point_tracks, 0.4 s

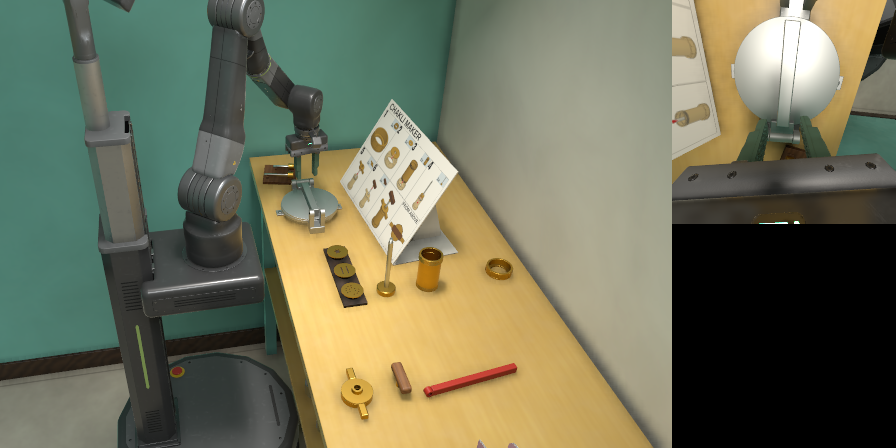R -85 -148 1997, -3 81 58, -91 22 -35, 40. Base. Camera 1153, 4 -81 -58
0: (305.7, 134.4, 1.927)
1: (315.0, 169.4, 2.008)
2: (295.9, 173.5, 1.987)
base: (0.000, 0.000, 0.000)

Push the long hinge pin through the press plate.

0: (297.7, 122.2, 1.959)
1: (304.0, 155.0, 2.049)
2: (291.5, 163.3, 2.009)
